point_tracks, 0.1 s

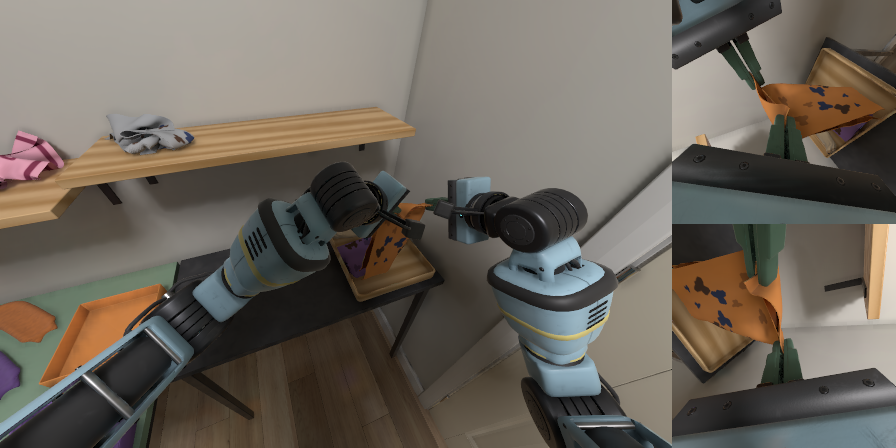R 212 -43 493, -26 -18 95, -13 -97 -22, 3. L 121 -28 475, 54 4 84, -58 74 34, 3. Base. Head 0 42. Camera 596, 0 -74 -67
0: (478.4, 210.6, 0.379)
1: (431.4, 208.5, 0.495)
2: (431.1, 198.3, 0.490)
10: (369.2, 203.9, 0.374)
11: (388.8, 214.1, 0.479)
12: (395.9, 205.9, 0.471)
base: (0.000, 0.000, 0.000)
head: (0.001, 0.733)

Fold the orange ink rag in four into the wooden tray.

0: (478.6, 210.6, 0.379)
1: (431.6, 208.7, 0.495)
2: (431.3, 198.0, 0.490)
10: (369.0, 204.1, 0.373)
11: (388.4, 214.4, 0.479)
12: (395.9, 205.9, 0.471)
